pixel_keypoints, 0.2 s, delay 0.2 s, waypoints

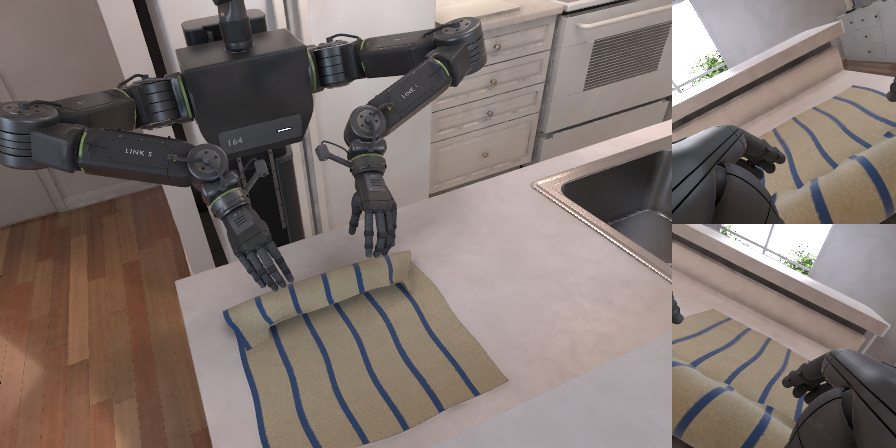R -96 70 837, 43 75 51, 34 39 -86, 81, tips 12 -8 104, 18 86 105, 3 86 105, -11 87 103, -24 85 88. L 45 28 871, -15 92 36, -33 -39 86, 81, tips 12 7 104, 18 -86 105, 3 -86 105, -11 -87 102, -23 -83 88. Base. Camera 643, -8 -79 -60

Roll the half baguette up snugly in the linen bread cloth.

R409503564444582518452596514t500508502i500498501m500498500r500498500l500500501 L531451560519546517537556514t501493501i500502500m500502500r500502500l500499500 B500500500
